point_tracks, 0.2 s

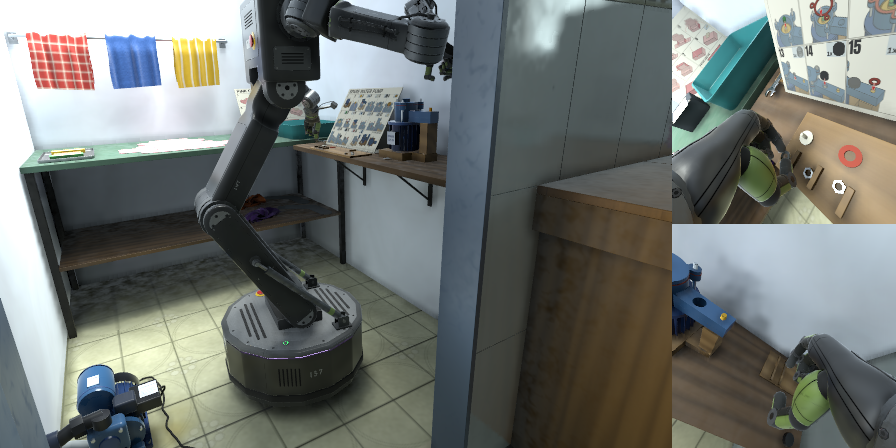R 321 -440 1259, 4 95 31, 87 -19 46, 23, tips 17 21 106, 17 73 107, 6 44 74, -10 40 66, -21 39 60. L -91 -386 1907, 3 94 33, 1 33 -94, 2, tips 18 -33 106, 18 -58 108, 6 -43 69, -10 -41 61, -22 -40 55. Base. Camera 1027, -3 -95 -32
0: (440.1, 39.4, 1.221)
1: (433.1, 81.7, 1.249)
2: (443.4, 81.4, 1.269)
3: (0.017, 0.021, 0.106)
4: (0.017, 0.073, 0.107)
5: (0.006, 0.044, 0.074)
6: (-0.010, 0.040, 0.066)
7: (-0.021, 0.039, 0.060)
10: (314.7, 114.8, 1.868)
11: (315.7, 141.4, 1.897)
12: (315.9, 140.7, 1.918)
13: (0.018, -0.033, 0.106)
14: (0.018, -0.058, 0.108)
15: (0.006, -0.043, 0.069)
16: (-0.010, -0.041, 0.061)
17: (-0.022, -0.040, 0.055)
base: (0.000, 0.000, 0.000)

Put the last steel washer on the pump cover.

0: (440.1, 39.4, 1.221)
1: (433.0, 81.7, 1.249)
2: (443.5, 81.3, 1.269)
3: (0.017, 0.020, 0.106)
4: (0.017, 0.074, 0.108)
10: (315.0, 111.2, 1.862)
11: (316.0, 137.9, 1.892)
12: (316.1, 137.3, 1.911)
13: (0.017, -0.035, 0.105)
14: (0.019, -0.055, 0.106)
17: (-0.021, -0.040, 0.055)
base: (0.000, 0.000, 0.001)
